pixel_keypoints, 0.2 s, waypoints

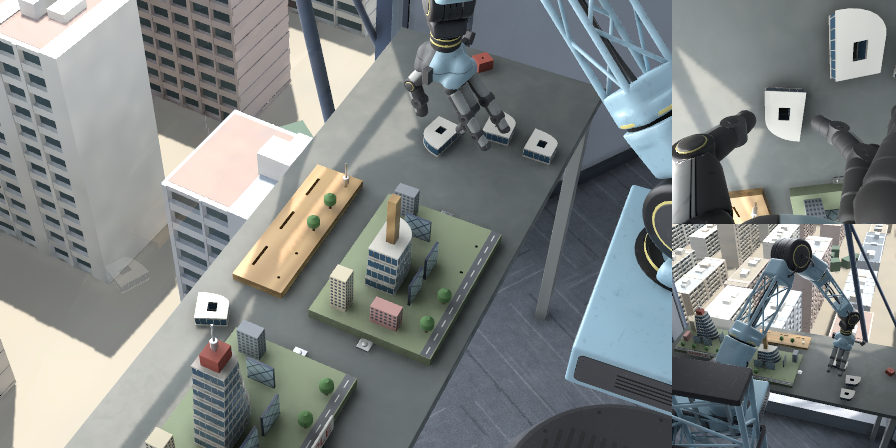R 211 -214 2158, 3 70 71, 78 42 -45, 70, tips 0 -48 176, 30 124 157, 0 45 178, -30 119 162. Base. Camera 1466, 0 -69 -72

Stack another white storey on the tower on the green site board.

R607267500585326501624353499t500500500i500500501m500500500r500506494 B500500500
